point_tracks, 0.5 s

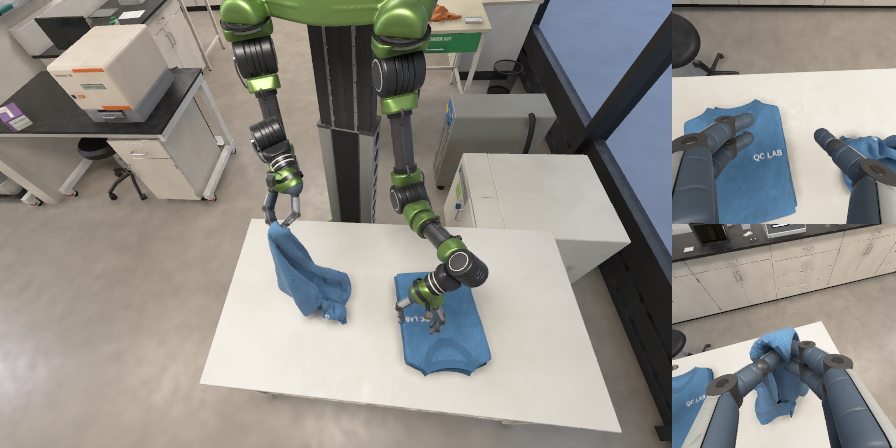R -151 3 789, -20 97 16, -95 -23 22, 0, tips 0 -10 145, 12 6 147, -12 6 147. L 230 281 850, -7 84 53, -96 -19 18, 66, tips 0 42 145, 12 -41 146, -12 -41 146. Base. Camera 1960, -8 -56 -83
0: (285.5, 179.0, 0.770)
1: (280.9, 225.0, 0.787)
2: (274.1, 223.3, 0.791)
3: (0.000, -0.010, 0.145)
4: (0.012, 0.006, 0.147)
5: (-0.012, 0.006, 0.147)
10: (425.8, 291.5, 0.786)
11: (400.8, 318.2, 0.858)
12: (431.4, 325.9, 0.842)
13: (0.000, 0.042, 0.145)
14: (0.012, -0.041, 0.146)
15: (-0.012, -0.041, 0.146)
base: (0.000, 0.000, 0.000)

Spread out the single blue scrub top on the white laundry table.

0: (262.9, 155.5, 0.669)
1: (252.1, 208.3, 0.661)
2: (244.3, 206.2, 0.666)
3: (0.000, 0.021, 0.126)
4: (0.012, -0.019, 0.133)
5: (-0.012, -0.019, 0.133)
10: (425.8, 291.4, 0.786)
11: (400.8, 318.2, 0.858)
12: (431.5, 325.9, 0.842)
14: (0.012, -0.041, 0.147)
15: (-0.012, -0.041, 0.147)
